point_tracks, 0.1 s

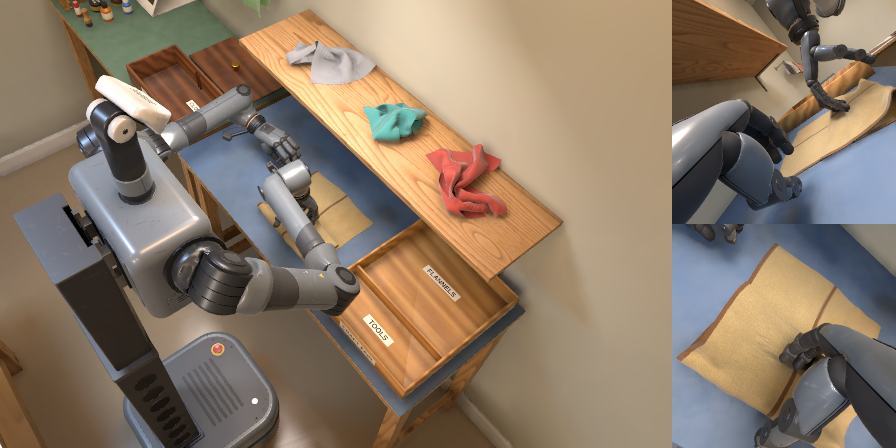R -132 -11 1668, -45 71 54, 65 -16 74, 81, tips 16 -2 124, 28 94 125, 6 98 124, -17 95 121. L -154 -185 1790, 45 78 44, -64 -6 76, 26, tips 17 -26 123, 25 -68 125, 6 -68 124, -14 -68 121. Base. Camera 2259, 5 -57 -82
0: (306.5, 188.0, 1.602)
1: (276.2, 221.9, 1.630)
2: (301.3, 216.5, 1.705)
3: (0.016, -0.002, 0.124)
4: (0.028, 0.094, 0.125)
5: (0.006, 0.098, 0.124)
6: (-0.017, 0.095, 0.121)
10: (265.4, 129.9, 1.738)
11: (280.8, 163.0, 1.808)
12: (289.4, 162.7, 1.773)
13: (0.017, -0.026, 0.123)
14: (0.025, -0.068, 0.125)
15: (0.006, -0.068, 0.124)
16: (-0.014, -0.068, 0.121)
base: (0.000, 0.000, 0.000)

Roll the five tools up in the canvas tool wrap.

0: (304.9, 189.9, 1.603)
1: (274.2, 223.6, 1.630)
2: (299.2, 218.5, 1.705)
3: (0.017, -0.002, 0.124)
5: (0.006, 0.097, 0.125)
14: (0.026, -0.068, 0.124)
